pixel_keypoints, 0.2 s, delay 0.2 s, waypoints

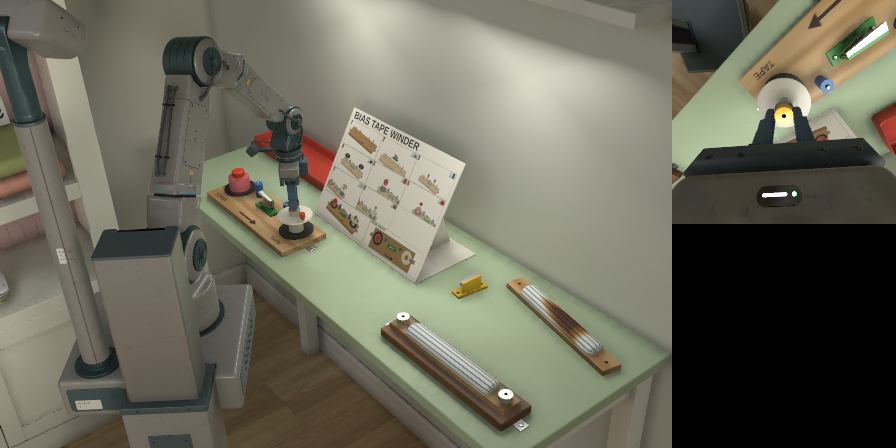R -106 -58 2066, 7 85 52, -2 -52 85, 26. Base. Camera 1141, -6 -85 -53

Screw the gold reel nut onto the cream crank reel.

R452399499451467504462459495 B500500500
